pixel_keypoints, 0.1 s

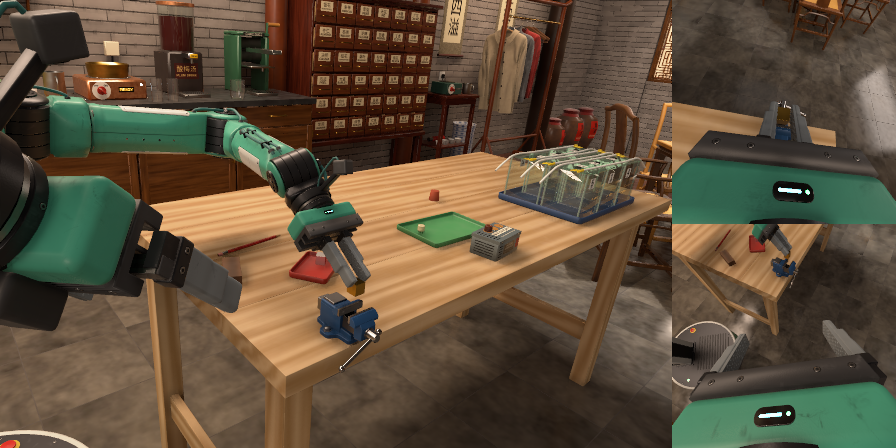R -131 45 331, 26 40 88, 96 2 -29, 110. L 30 80 734, 49 80 -35, -75 19 -63, 19. Camera 448, 6 -93 -37

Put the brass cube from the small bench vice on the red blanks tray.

R161487501 L472469526507556545515551530
